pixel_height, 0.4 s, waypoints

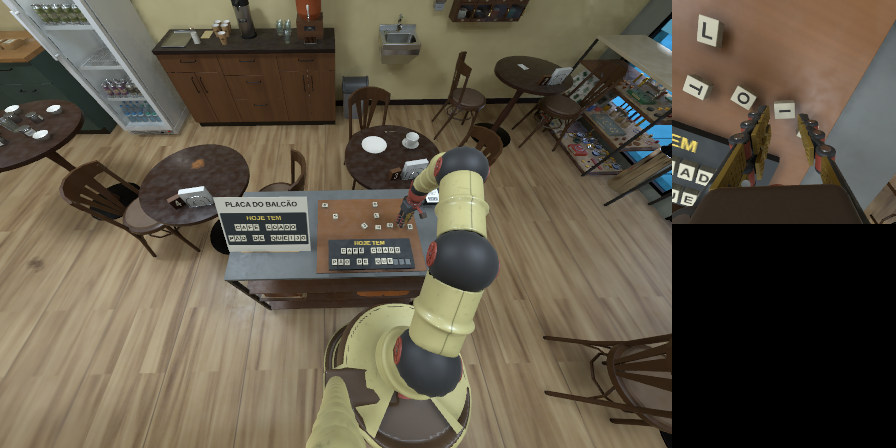R 353 1000 606, 0 100 0, 90 0 45, 36. Base. Head -2 59. Camera 1070, 0 86 51, 100 0 0

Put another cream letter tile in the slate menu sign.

R402222046501500500500 B500500500 E499500
